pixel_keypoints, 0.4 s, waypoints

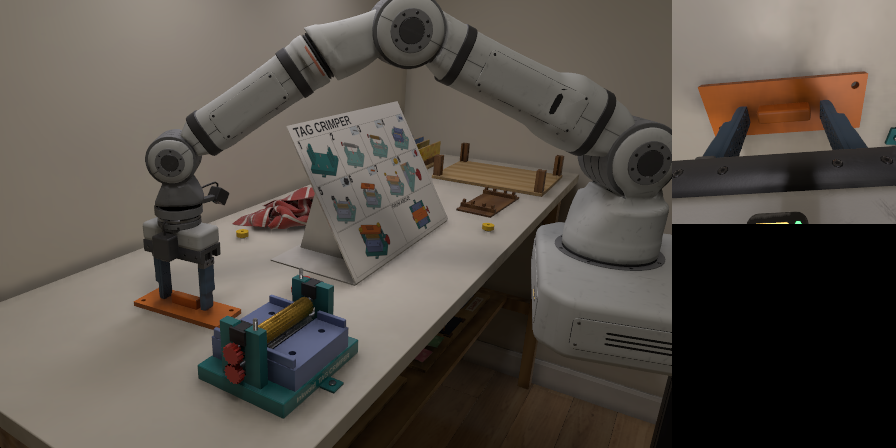R -237 113 884, -2 94 34, 90 17 -41, 72. Base. Camera 437, 2 -94 -34

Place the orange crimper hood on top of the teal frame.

R345503502338603493363613511 B500500500
